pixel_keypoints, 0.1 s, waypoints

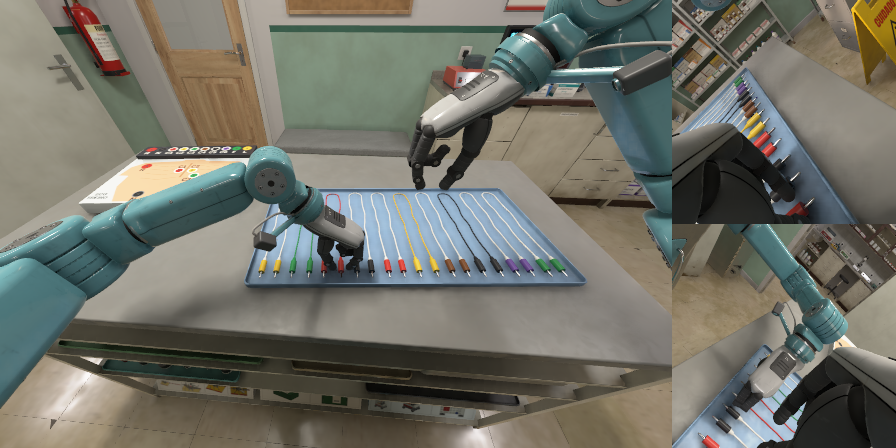R 143 -63 330, 0 73 68, -100 0 0, 10, tips 15 28 125, 15 64 125, 6 44 74. L 11 81 444, -1 73 69, -100 0 -1, 7, tips 15 -31 125, 15 -63 125, 6 -44 74. Base. Head 0 43. Camera 387, 0 -73 -68

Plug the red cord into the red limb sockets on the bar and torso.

R627295497607434500583434500t500500500i500501500m500500501 L505497513496564509512563508t500500499i500500499m500501499 B500500500 E501500
